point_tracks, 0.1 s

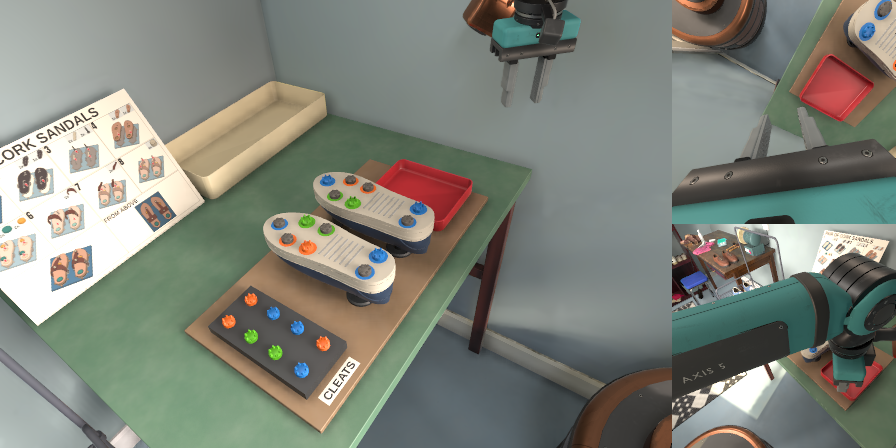R 305 -211 713, 10 73 68, -99 14 0, 38. Camera 610, -10 -73 -67
0: (535.9, 18.4, 0.632)
1: (538.2, 92.4, 0.713)
2: (503.2, 97.4, 0.714)

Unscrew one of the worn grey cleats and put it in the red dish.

0: (510.8, 32.2, 0.622)
1: (515.0, 108.0, 0.699)
2: (481.4, 109.0, 0.707)
